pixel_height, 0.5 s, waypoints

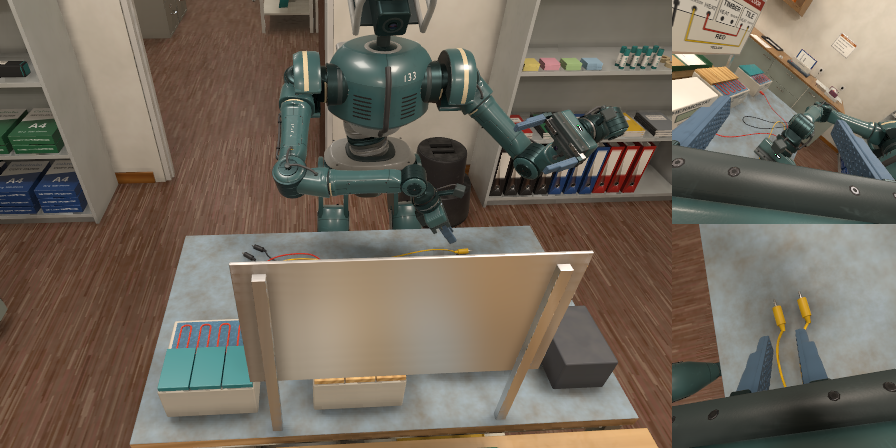R 309 837 965, 55 83 2, 4 -1 -100, 26. L 442 547 924, -92 9 -37, -38 -37 85, 110. Base. Camera 913, 1 64 77, 100 -1 0

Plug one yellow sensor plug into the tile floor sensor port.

R461248017500489500500 L534146366 B500500500
